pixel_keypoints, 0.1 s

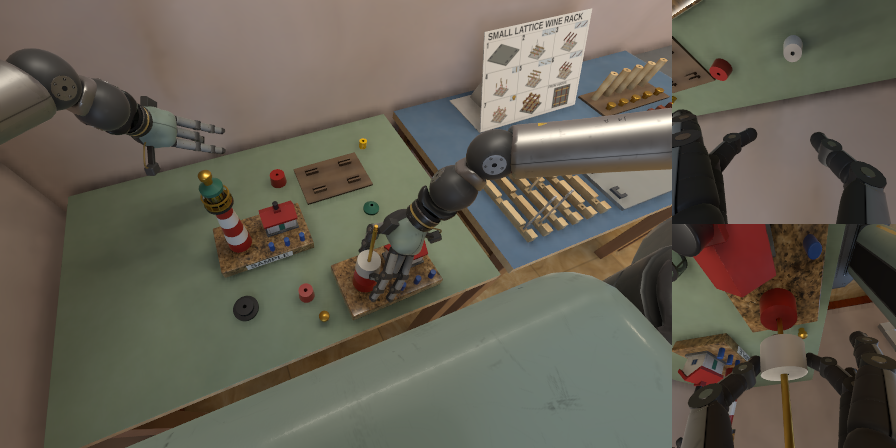R 73 81 652, -53 60 59, 28 79 -55, 44, tips 0 -32 145, 23 80 145, 0 30 146, -23 78 145. L -362 -194 717, 4 -3 100, -100 -2 4, 61, tips 0 40 145, 23 -98 133, 0 -39 147, -23 -95 135. Base. Head -21 57. Camera 1531, 0 -54 -84

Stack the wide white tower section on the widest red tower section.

R567518546528550534535579548t500517496i500501500m500475492r500500500 L312353499330375499360375500t500500500i500496496m500500500r500496496 B500500500
